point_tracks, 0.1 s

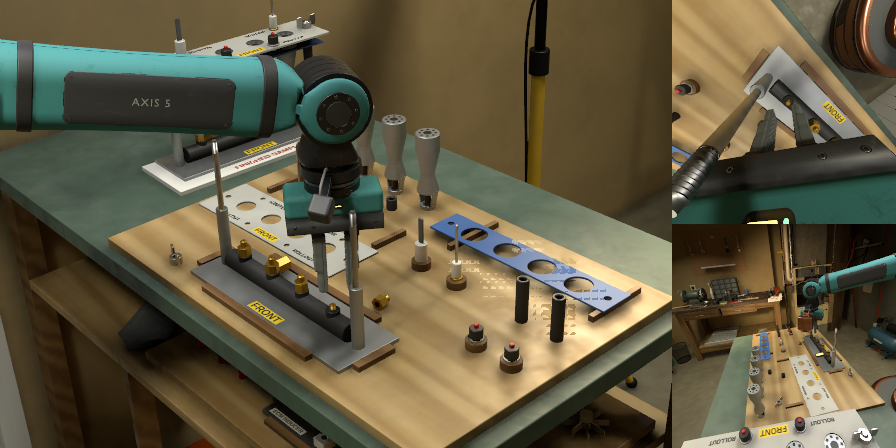R 1 65 1261, 5 89 44, -99 9 -7, 23. Camera 1608, -5 -87 -48
0: (331.1, 185.8, 1.207)
1: (354.0, 276.3, 1.262)
2: (318.2, 279.5, 1.259)

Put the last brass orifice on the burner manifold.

0: (357.4, 165.4, 1.236)
1: (375.4, 264.1, 1.268)
2: (336.4, 260.4, 1.279)
